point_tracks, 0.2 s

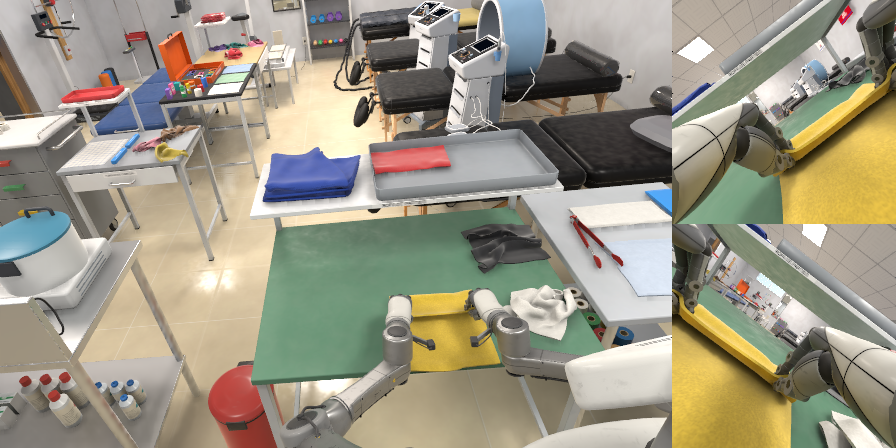R 404 255 1304, 0 37 93, -18 -91 36, 0, tips 17 43 135, 25 54 136, 2 52 136, -11 49 131. L 207 270 1314, 15 35 92, -5 94 -35, 0, tips 17 -43 135, 27 -54 136, 5 -54 137, -11 -51 132. Base. Camera 1028, -10 -81 -57
0: (481.9, 299.7, 1.193)
1: (470.4, 311.1, 1.301)
2: (468.5, 304.6, 1.308)
3: (0.017, 0.043, 0.135)
4: (0.025, 0.054, 0.136)
5: (0.002, 0.052, 0.136)
6: (-0.011, 0.049, 0.131)
10: (403.2, 305.4, 1.203)
11: (403.5, 315.7, 1.311)
12: (403.5, 309.1, 1.318)
13: (0.017, -0.043, 0.135)
14: (0.027, -0.054, 0.136)
15: (0.005, -0.054, 0.137)
16: (-0.011, -0.051, 0.132)
base: (0.000, 0.000, 0.000)

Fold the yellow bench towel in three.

0: (481.9, 299.7, 1.192)
1: (470.5, 311.1, 1.300)
2: (468.5, 304.5, 1.308)
3: (0.015, 0.040, 0.132)
4: (0.025, 0.066, 0.136)
5: (0.005, 0.066, 0.136)
6: (-0.012, 0.072, 0.134)
10: (403.1, 305.4, 1.203)
11: (403.4, 315.7, 1.311)
12: (403.4, 309.1, 1.318)
13: (0.015, -0.040, 0.131)
14: (0.026, -0.066, 0.136)
15: (0.007, -0.071, 0.136)
16: (-0.012, -0.076, 0.134)
